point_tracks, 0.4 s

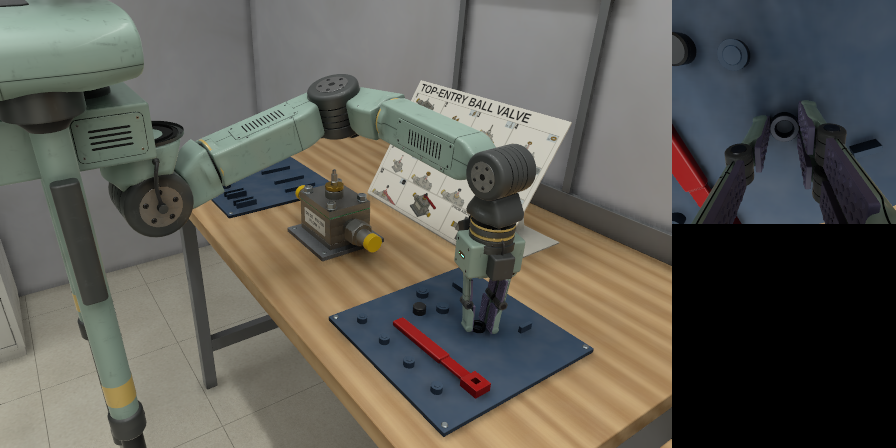R 225 147 833, 0 89 46, 98 -10 19, 23. Base. Camera 534, 0 -89 -46
0: (487.7, 250.8, 0.778)
1: (465.1, 318.5, 0.829)
2: (490.4, 314.9, 0.837)
base: (0.000, 0.000, 0.000)

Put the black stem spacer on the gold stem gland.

0: (487.8, 243.9, 0.773)
1: (465.8, 312.3, 0.825)
2: (489.9, 308.9, 0.832)
